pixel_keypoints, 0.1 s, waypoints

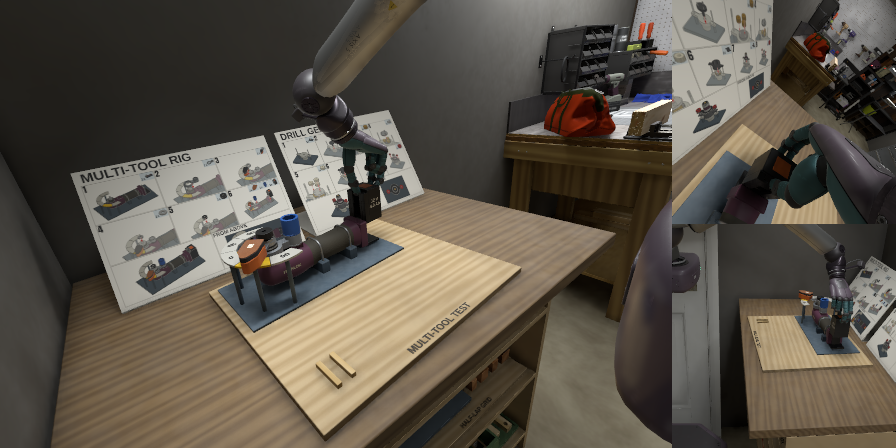R 64 -85 726, 12 91 40, 77 -34 55, 33, tips 15 23 124, 23 71 125, 5 71 125, -10 43 56, -22 42 51. Base. Camera 373, -12 -91 -40

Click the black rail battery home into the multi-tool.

R523362502522448507534440496t504537485i498480494m500480492r500500500l501499501 B500500500
